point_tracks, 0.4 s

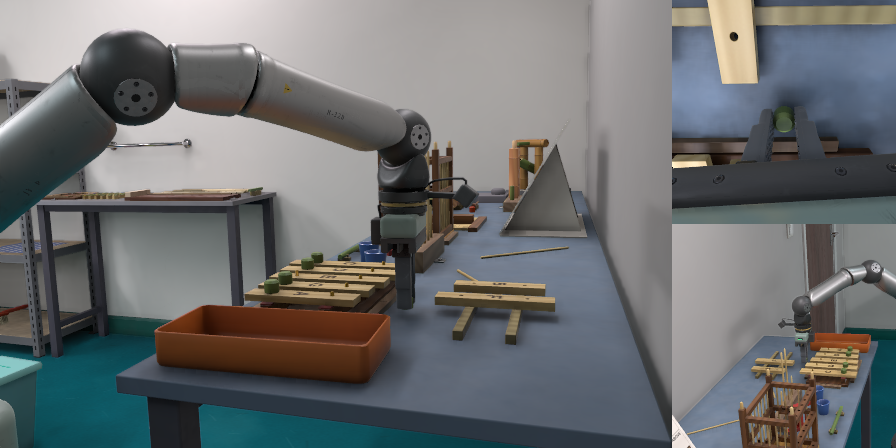R 99 103 871, 4 99 13, -26 14 -96, 20. Camera 1072, -3 -99 -14
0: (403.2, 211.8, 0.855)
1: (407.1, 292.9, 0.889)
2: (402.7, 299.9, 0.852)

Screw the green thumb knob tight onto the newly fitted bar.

0: (378.8, 172.2, 0.867)
1: (381.0, 254.9, 0.893)
2: (380.7, 257.7, 0.872)
